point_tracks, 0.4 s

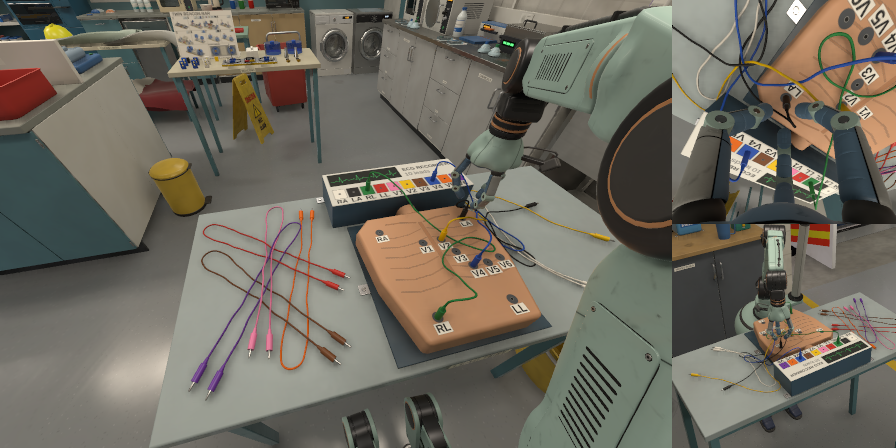R 307 -62 560, -1 70 71, -92 28 -28, 30, tips 0 -23 146, 20 11 147, -20 12 147. Base. Head -13 46. Camera 484, 0 -70 -72
0: (496.9, 146.3, 0.474)
1: (480.2, 192.7, 0.567)
2: (463.1, 198.3, 0.553)
3: (0.000, -0.023, 0.146)
4: (0.020, 0.011, 0.147)
5: (-0.020, 0.012, 0.147)
base: (0.000, 0.000, 0.000)
head: (-0.225, 0.799)

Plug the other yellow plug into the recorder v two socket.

0: (500.2, 142.2, 0.469)
1: (481.4, 188.9, 0.564)
2: (467.1, 196.3, 0.545)
5: (-0.020, 0.012, 0.146)
head: (-0.223, 0.799)
